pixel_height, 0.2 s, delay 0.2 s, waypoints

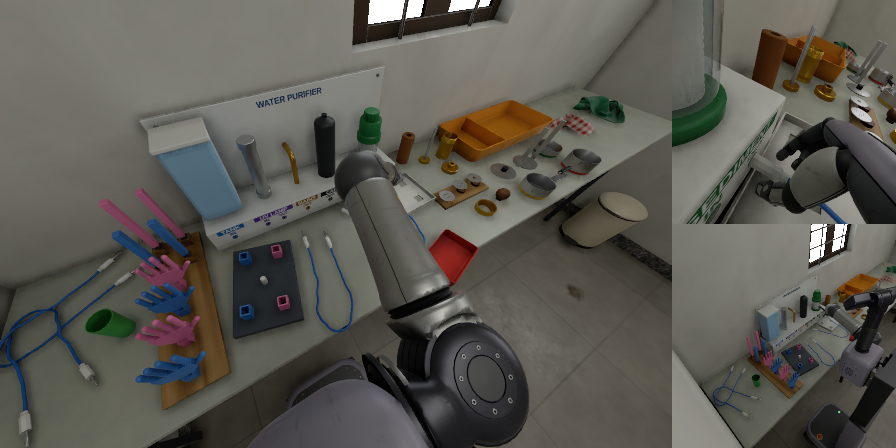R 182 577 630, -22 88 42, 89 0 46, 17, tips 14 18 104, 12 60 105, 5 37 64, -8 34 56. Base. Head -29 53. Camera 623, 0 80 60, 100 0 0

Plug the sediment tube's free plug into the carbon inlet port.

R375192074499476500496t499501500i500497500m500500500r500500499 B500500500 E499500
